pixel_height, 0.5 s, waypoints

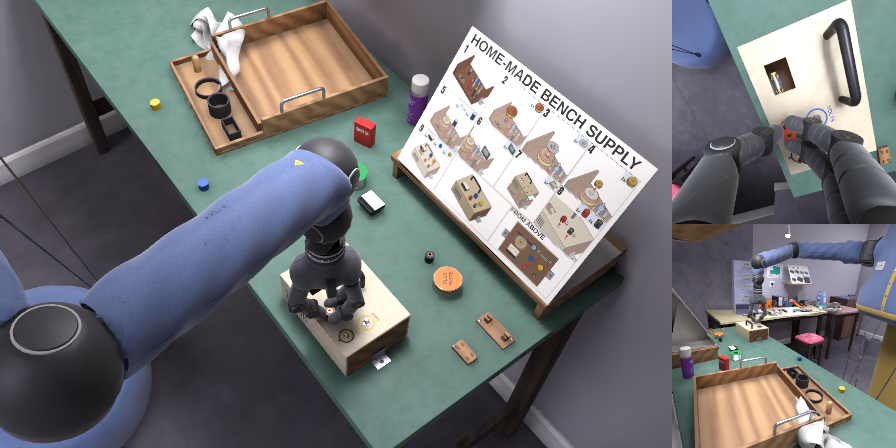R -18 1059 601, -1 100 0, 98 1 21, 0, tips 0 -11 176, 15 10 176, -15 11 177. Base. Camera 1159, 0 80 59, 100 0 0

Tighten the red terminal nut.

R325309101500558500500t500521489i500487495m500483492 B500500500
